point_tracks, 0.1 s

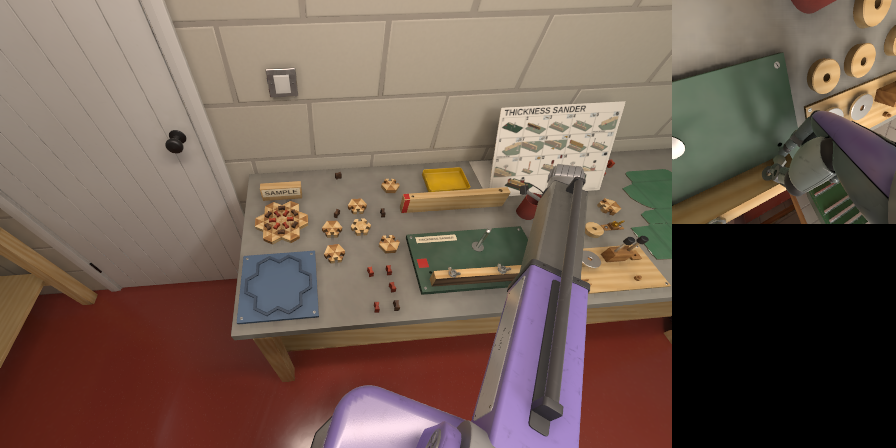R 568 89 904, -53 85 -3, 64 42 64, 0, tips 15 35 122, 16 62 122, 7 33 70, -8 28 64, -17 31 56. Base. Camera 831, 0 -60 -80
0: (551.1, 218.6, 0.907)
1: (529.3, 252.4, 0.897)
2: (531.0, 254.8, 0.910)
3: (0.015, 0.035, 0.122)
4: (0.016, 0.062, 0.122)
5: (0.007, 0.033, 0.070)
6: (-0.008, 0.028, 0.064)
7: (-0.017, 0.031, 0.056)
base: (0.000, 0.000, 0.000)

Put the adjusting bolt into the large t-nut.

0: (546.9, 219.3, 0.909)
1: (526.2, 253.5, 0.899)
2: (527.8, 255.8, 0.912)
3: (0.016, 0.048, 0.117)
4: (0.018, 0.047, 0.118)
5: (0.007, 0.033, 0.071)
6: (-0.008, 0.028, 0.063)
7: (-0.016, 0.031, 0.057)
